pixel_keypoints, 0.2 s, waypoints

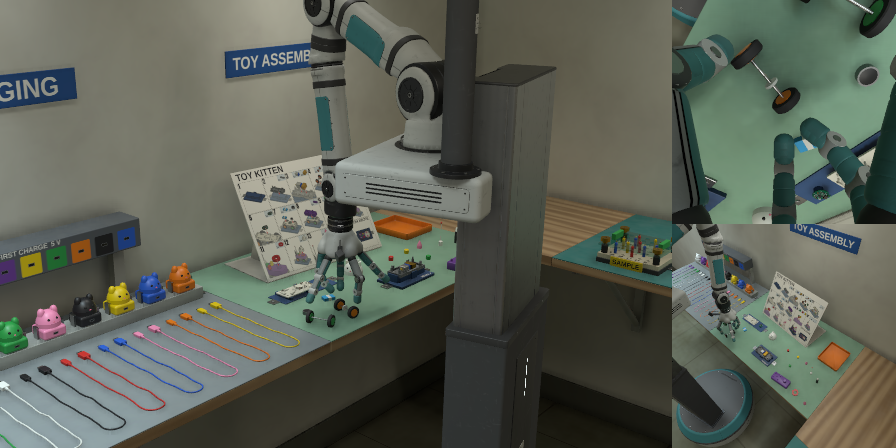R 10 153 2005, 0 95 30, -57 -25 78, 59, tips 0 -67 147, 110 -36 132, 13 18 146, -13 18 147, -110 -35 132. Base. Camera 811, 0 -95 -30

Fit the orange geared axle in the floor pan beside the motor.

R503533502512611503495597501t500500500i500500500m500499500r500500500l497499498 B500500500
